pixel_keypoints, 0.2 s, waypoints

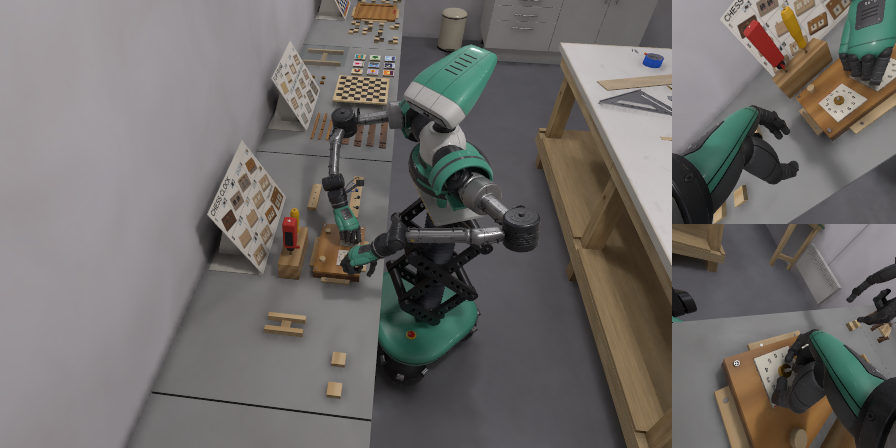R 52 56 1779, -3 73 68, 51 60 -62, 13, tips 17 27 106, 17 67 108, 7 43 74, -10 40 66, -22 40 59. L 75 149 1549, -1 73 68, 97 18 -18, 44, tips 15 -17 124, 24 -77 125, 7 -77 125, -10 -40 66, -21 -39 59. Base. Camera 2155, 1 -73 -68

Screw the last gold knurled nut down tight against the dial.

R515485500508518498519525501t500500500i500500500m500500500r500500500l501500501 L524529500531572500514567499t500499500i500501500r500500500l500500500
